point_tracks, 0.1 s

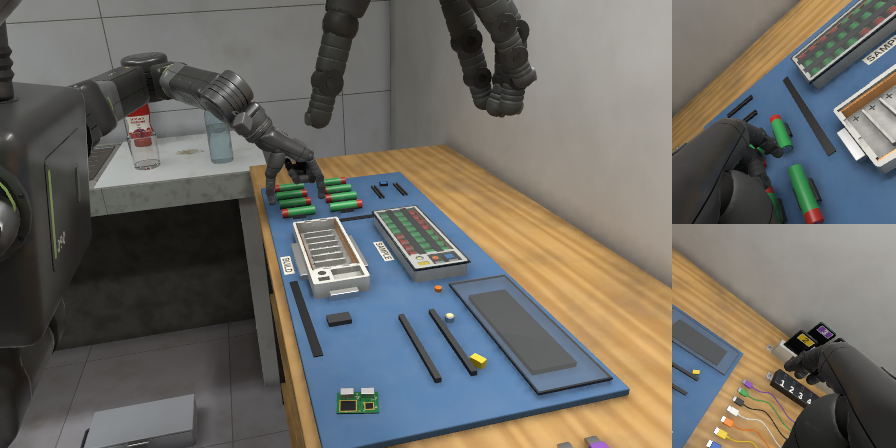R 47 -81 340, 5 91 41, 98 -13 17, 96, tips 15 -12 123, 21 106 124, 4 106 125, -13 107 122, -28 104 102. L -75 -54 994, 5 91 41, -98 14 -17, 55, tips 15 1 124, 15 -95 125, 6 -44 74, -10 -40 66, -21 -39 60. Base. Camera 407, -5 -91 -41
0: (408.0, -113.9, 0.291)
1: (320.2, 108.8, 0.330)
2: (487.8, 92.9, 0.350)
3: (0.015, -0.012, 0.123)
4: (0.021, 0.106, 0.124)
5: (0.004, 0.106, 0.125)
6: (-0.013, 0.107, 0.122)
7: (-0.028, 0.104, 0.102)
10: (290.2, 133.8, 0.944)
11: (276.5, 197.3, 0.988)
12: (315.0, 192.3, 1.000)
13: (0.015, 0.001, 0.124)
14: (0.015, -0.095, 0.125)
15: (0.006, -0.044, 0.074)
16: (-0.010, -0.040, 0.066)
17: (-0.021, -0.039, 0.060)
base: (0.000, 0.000, 0.000)

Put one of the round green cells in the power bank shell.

0: (407.6, -114.5, 0.290)
1: (319.9, 108.5, 0.330)
2: (487.6, 92.4, 0.350)
10: (290.8, 135.1, 0.945)
11: (277.2, 198.5, 0.988)
12: (315.0, 193.7, 1.001)
13: (0.015, -0.002, 0.124)
14: (0.015, -0.092, 0.125)
